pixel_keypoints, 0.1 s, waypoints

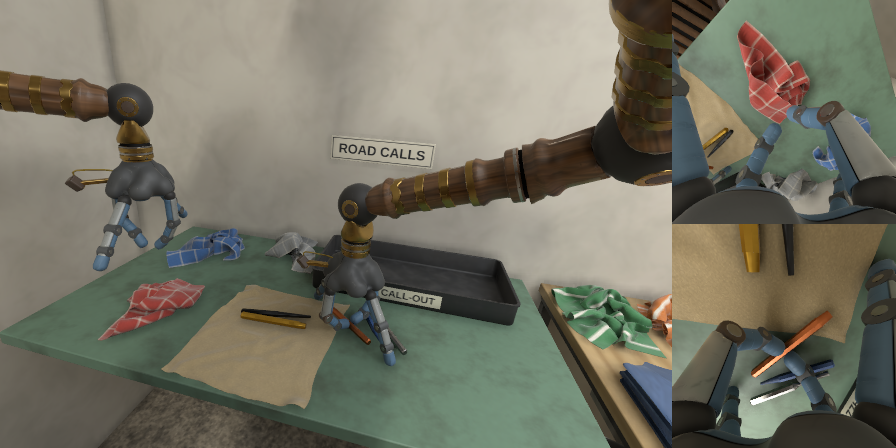R 30 225 745, -5 93 36, 81 -17 56, 7, tips 0 -12 162, 130 1 171, 0 14 163, -127 2 172. L -411 37 740, -5 93 36, -100 -8 6, 18, tips 0 19 179, 146 0 158, 0 -19 179, -143 0 160. Base. Camera 485, 6 -93 -36

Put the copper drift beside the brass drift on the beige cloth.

R514582496506654500513649495t500503498i496499502m500495496r506498503 L308445501309522500322524500t500499499i500500500m500500500r497500497 B500499500
